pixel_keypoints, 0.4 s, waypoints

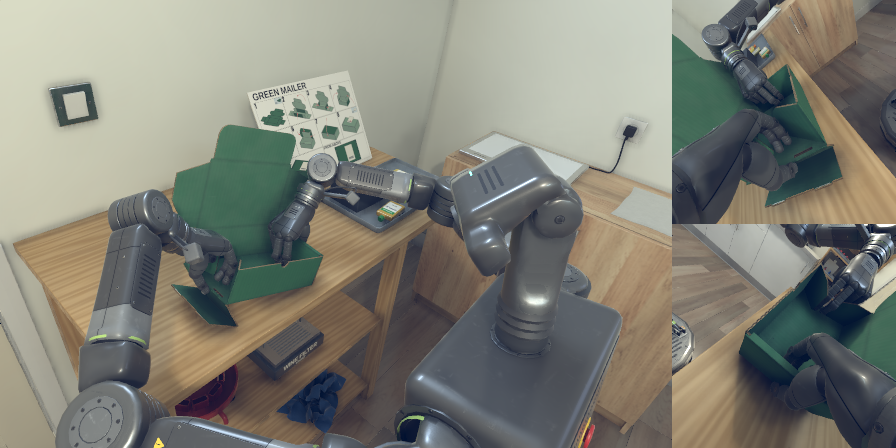R -106 87 1013, -15 89 44, -55 29 -78, 7, tips 18 33 124, 23 55 124, 5 55 123, -10 44 56, -22 42 51. L -233 112 847, -8 82 57, -65 39 -65, 23, tips 15 -27 124, 23 -68 124, 6 -63 121, -10 -41 57, -22 -42 51. Base. Camera 1531, 9 -82 -56

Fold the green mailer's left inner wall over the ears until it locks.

R459486501456554498450560503t500509497i500498499m500500500r500499500l500500500 L374512504364600492391577509t500511501i501490502m500485504r500501509l501503507
